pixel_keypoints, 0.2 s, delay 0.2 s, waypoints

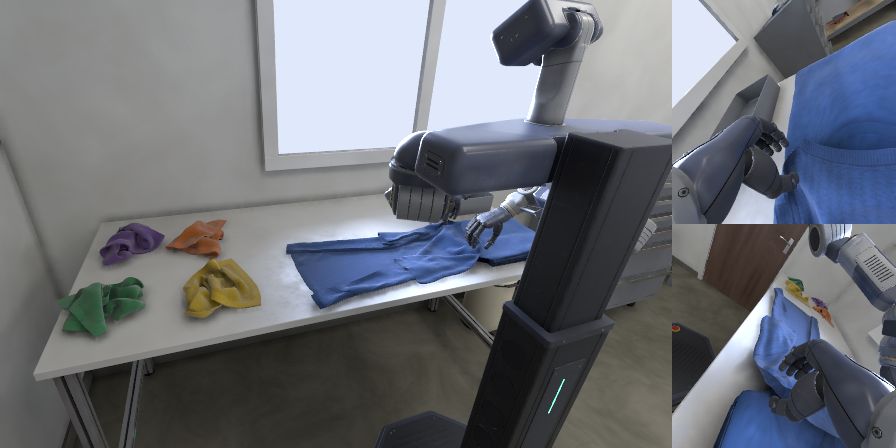R 495 72 1264, -24 89 40, -95 -12 -30, 40, tips 15 19 124, 21 74 125, 4 75 125, -12 75 121, -27 77 109. L 441 -19 1429, 4 84 53, -68 41 -60, 40, tips 15 -19 124, 21 -74 125, 4 -75 125, -12 -75 122, -28 -77 109. Base. Camera 1491, 4 -89 -46

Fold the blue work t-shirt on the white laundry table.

R661480502655528504639525502t500499500i500500500m500500500r500500500l500500501 L618448497610495499619481503t500500500i500500500m500500500r500501500l500501500 B500500500
